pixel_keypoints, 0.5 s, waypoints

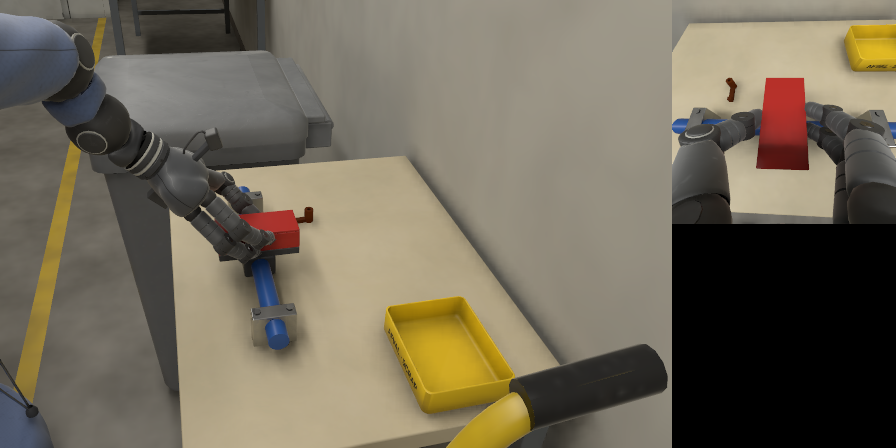R -124 4 907, 65 49 59, 23 61 -76, 49, tips 0 -36 175, 15 34 177, -15 36 177. Base. Camera 1420, 5 -83 -56

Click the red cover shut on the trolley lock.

R355441499414482502421527498t500497500i500502500m500502500 B500500500
